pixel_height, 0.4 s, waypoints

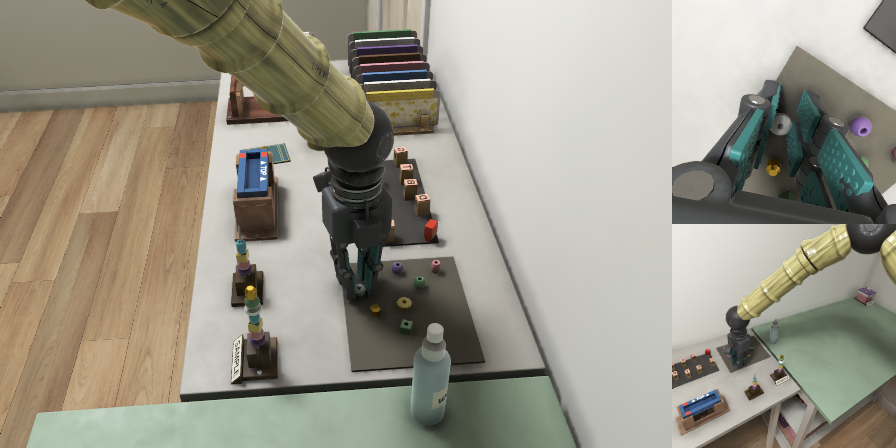R 12 665 701, -1 100 0, 95 1 32, 19. Base. Camera 691, -2 63 78, 100 2 0

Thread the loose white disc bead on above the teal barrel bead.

R336248074500500500494 B500500500
